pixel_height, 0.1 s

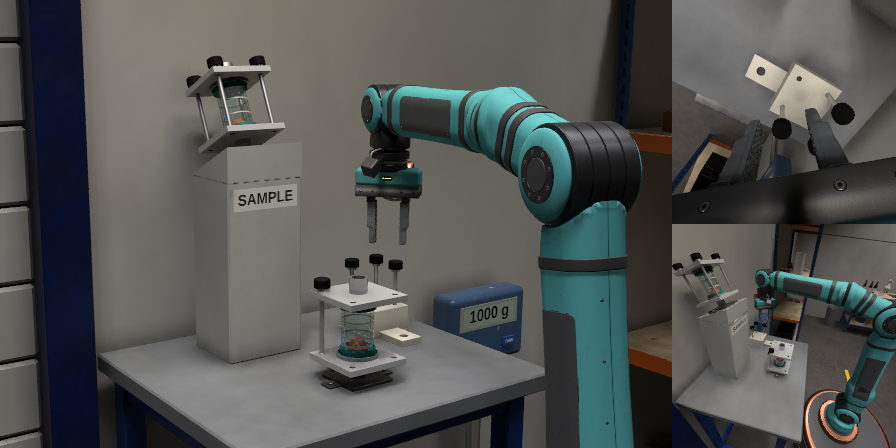R 93 347 1650, 0 100 -1, -98 0 20, 42. Camera 529, 0 19 98, 100 -1 0

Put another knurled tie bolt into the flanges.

R394239169501476500500
